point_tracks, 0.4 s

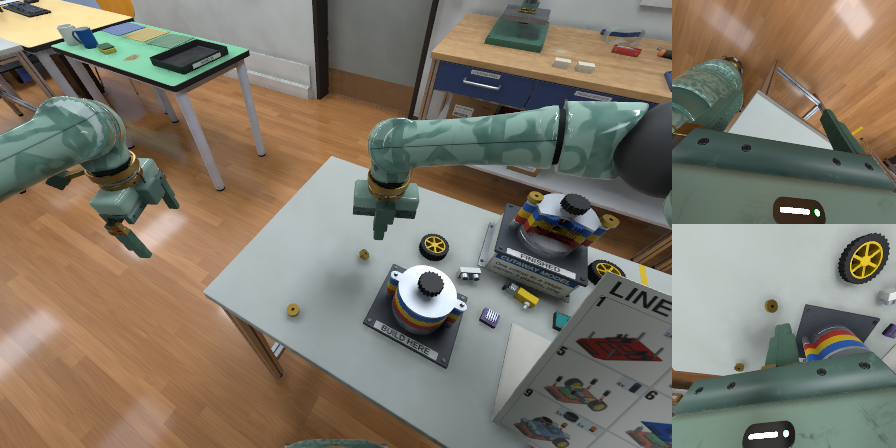R 88 18 584, 0 66 75, 99 8 -7, 0. L -340 4 545, 0 64 77, 7 -77 64, 110. Base. Head 0 50. Camera 569, 0 -64 -77
0: (385.6, 188.2, 0.493)
1: (373.0, 231.6, 0.585)
2: (382.8, 232.3, 0.583)
10: (121.2, 177.5, 0.453)
11: (172.1, 200.8, 0.587)
12: (140.6, 253.5, 0.504)
base: (0.000, 0.000, 0.000)
head: (0.002, 0.872)

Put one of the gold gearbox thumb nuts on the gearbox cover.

0: (379.0, 210.2, 0.549)
1: (368.5, 246.1, 0.642)
2: (377.4, 247.0, 0.640)
10: (121.2, 177.6, 0.452)
11: (172.2, 200.8, 0.586)
12: (140.7, 253.6, 0.504)
head: (-0.001, 0.875)
